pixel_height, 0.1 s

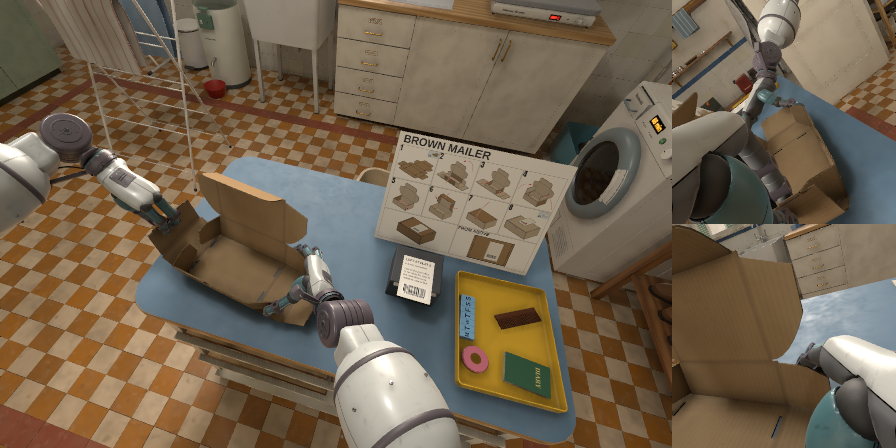R -98 690 361, -74 65 19, 31 8 95, 119, tips 21 -30 142, 30 147 142, 6 147 144. L -391 615 460, 21 98 -3, -90 20 38, 0, tips 21 -48 152, 28 -65 154, 6 -67 154. Base. Camera 730, 4 79 61, 100 -5 0

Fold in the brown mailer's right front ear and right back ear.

R283278039501500500500t500500500i500499500m500500500 L165232121505492510500t503477491i500514494m501510495 B500500500
